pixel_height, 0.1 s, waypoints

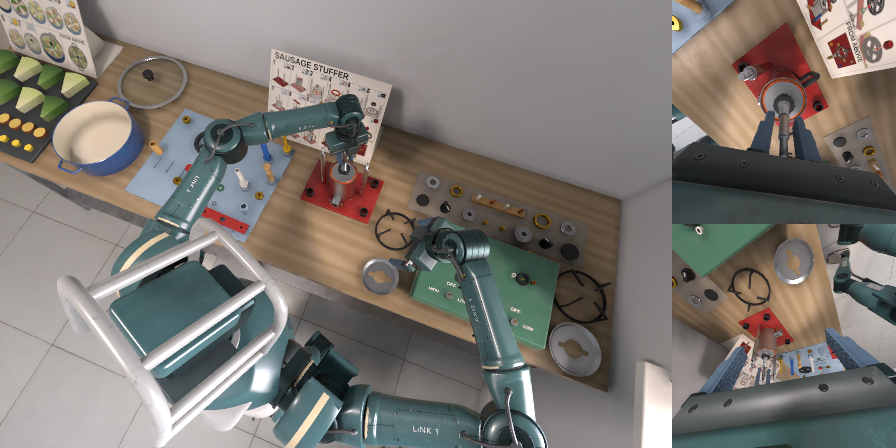R 189 755 241, -27 91 32, -61 10 -79, 110. L 42 859 543, 0 100 0, 92 0 39, 26. Base. Camera 1081, 2 93 36, 100 -2 0

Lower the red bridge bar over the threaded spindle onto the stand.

R408241325 L345147274500500499500 B500500500
